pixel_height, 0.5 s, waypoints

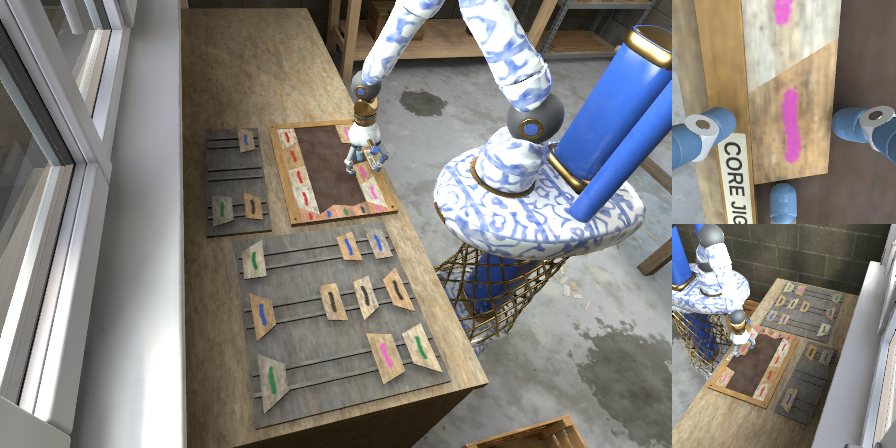R 155 761 893, 12 99 -4, -95 12 28, 62, tips 0 -41 147, 35 21 146, -31 17 147. Base. Camera 781, 7 76 65, 100 -10 0

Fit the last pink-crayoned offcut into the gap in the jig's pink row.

R365168050500500500502t500501501i499500500m497502499 B500500500
